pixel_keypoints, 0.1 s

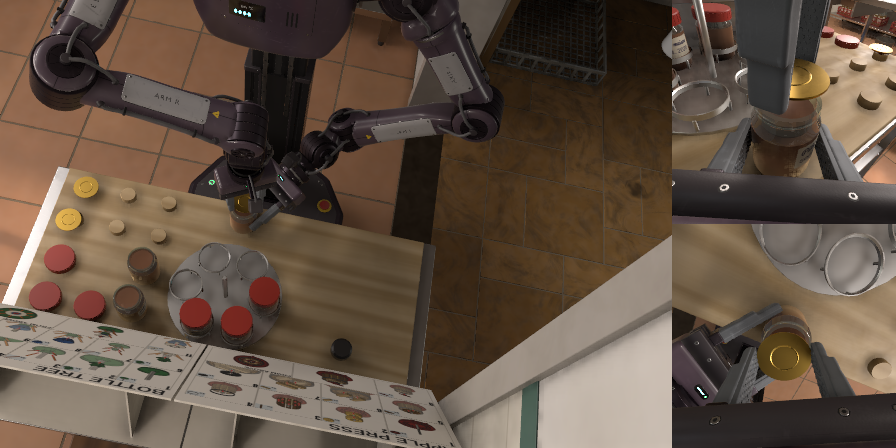R -184 -47 1370, -13 43 90, -93 26 -25, 49. L -192 -21 1432, -75 66 -4, -64 -72 25, 57. Base. Camera 2227, 13 -42 -90

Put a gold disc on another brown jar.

R408420500421459499395469501 L452429500400467499418500501
